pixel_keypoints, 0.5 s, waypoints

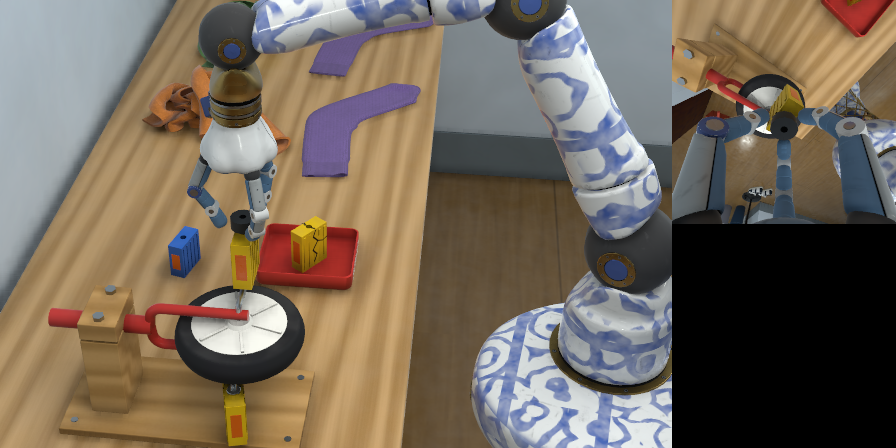R -116 -7 1398, 0 80 60, 100 3 -4, 39, tips 0 -28 146, 24 14 146, -24 14 146. Base. Camera 1091, 0 -81 -58

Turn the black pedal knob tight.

R402369500387490500426492499t500506500i494497500m504497500
